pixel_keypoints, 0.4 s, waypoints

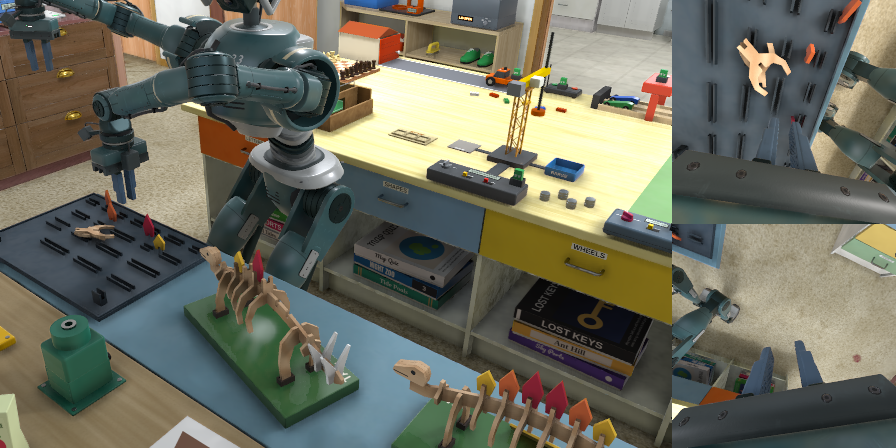R -775 -417 1668, -2 88 48, -100 -4 4, 29. L -462 -62 1394, -3 87 49, 59 -38 71, 15. Base. Camera 745, 3 -87 -49

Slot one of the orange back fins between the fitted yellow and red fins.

R198193500 L265384557279452555267460555 B500500500
